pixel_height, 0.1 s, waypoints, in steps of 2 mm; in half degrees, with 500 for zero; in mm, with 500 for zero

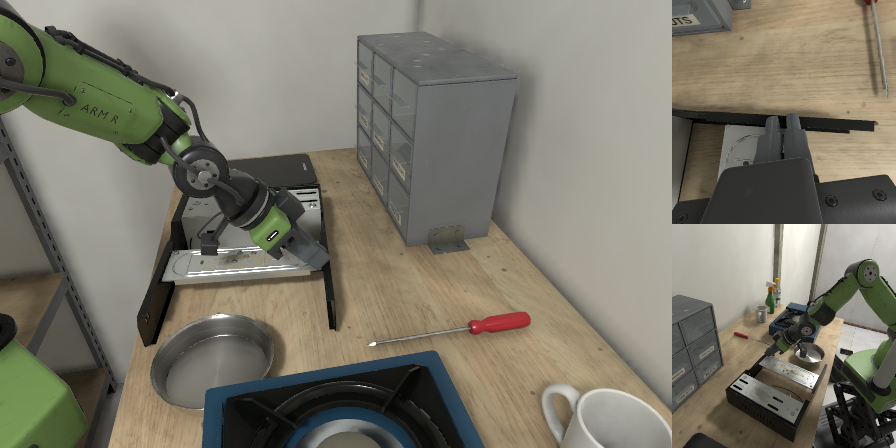R -38 397 539, 61 77 20, 31 0 -95, 7. Camera 1335, -1 54 84, 100 2 0

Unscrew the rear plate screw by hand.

R316254469500489500493
